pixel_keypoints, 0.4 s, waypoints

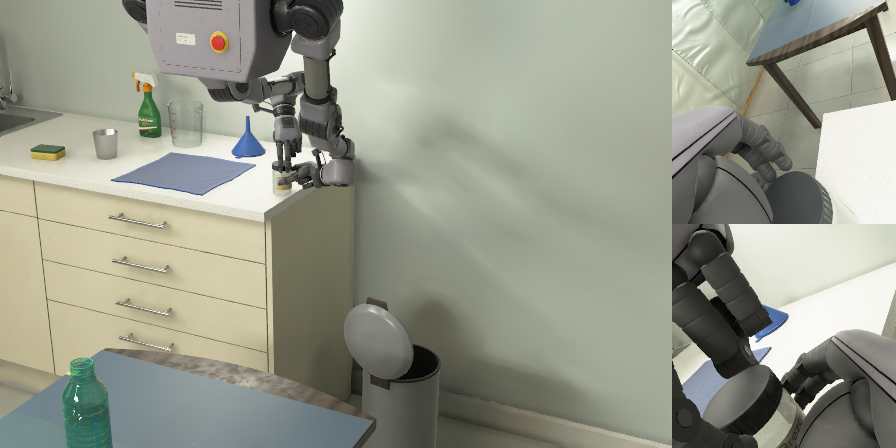R -151 -135 2853, -92 29 27, 17 -35 92, 49, tips 13 13 124, 23 78 126, 5 77 126, -12 43 56, -28 40 51. L -157 -176 2834, -1 93 37, -17 -36 92, 68, tips 15 -5 124, 24 -88 126, 5 -88 125, -11 -40 64, -27 -38 57. Base. Camera 1859, 1 -93 -36

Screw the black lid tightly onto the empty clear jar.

R485414499446437502450429497t501548484i498475494m500476491r500500500l500500500 L445351500435406493456414507t500499500i500501500m500500500r500500501l500501502 B500500500
